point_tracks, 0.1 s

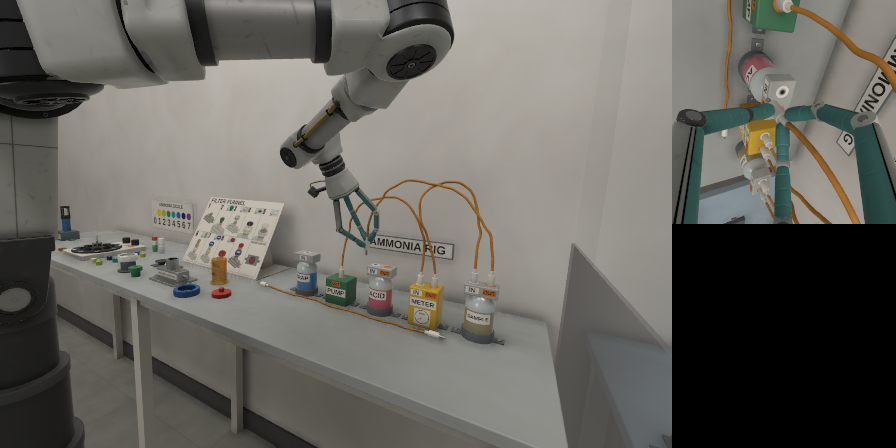R 82 40 827, 42 82 39, 69 -57 45, 11, tips 0 -18 200, 8 3 196, -8 3 196. Base. Camera 358, 3 -99 -14
0: (347.8, 199.8, 0.780)
1: (362.3, 241.7, 0.820)
2: (369.7, 234.8, 0.834)
3: (0.000, -0.018, 0.200)
4: (0.008, 0.003, 0.196)
5: (-0.008, 0.003, 0.196)
base: (0.000, 0.000, 0.000)

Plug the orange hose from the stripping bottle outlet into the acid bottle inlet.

0: (348.3, 208.6, 0.792)
1: (370.7, 243.5, 0.840)
2: (374.5, 238.0, 0.848)
3: (0.000, -0.018, 0.199)
4: (-0.001, 0.001, 0.193)
5: (0.000, 0.002, 0.193)
